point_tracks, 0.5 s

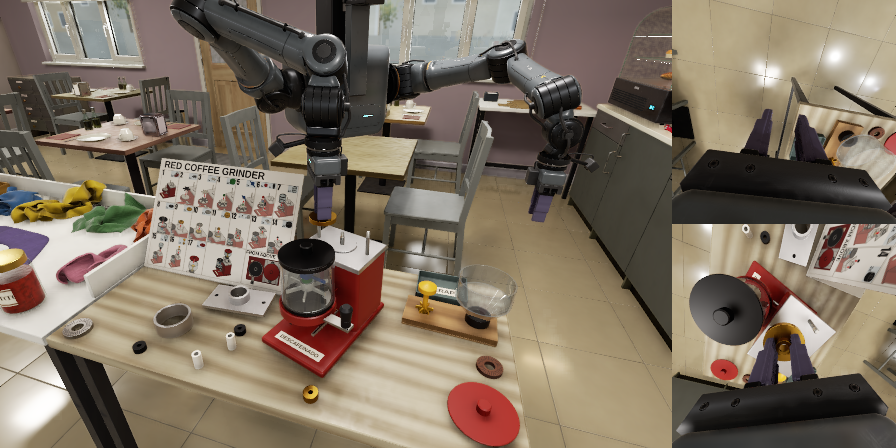R -28 -28 737, -2 88 47, -23 -46 86, 21. L 512 -28 906, -1 88 47, -29 45 -85, 34. Base. Camera 1344, 1 -88 -47
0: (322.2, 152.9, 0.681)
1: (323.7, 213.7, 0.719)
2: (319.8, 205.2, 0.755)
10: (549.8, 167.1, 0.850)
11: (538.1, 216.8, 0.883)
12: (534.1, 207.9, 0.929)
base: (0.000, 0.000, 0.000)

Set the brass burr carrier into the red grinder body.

0: (344.1, 164.8, 0.708)
1: (344.3, 222.1, 0.749)
2: (340.3, 214.8, 0.779)
10: (549.8, 167.2, 0.850)
11: (538.2, 216.9, 0.883)
12: (534.1, 208.0, 0.929)
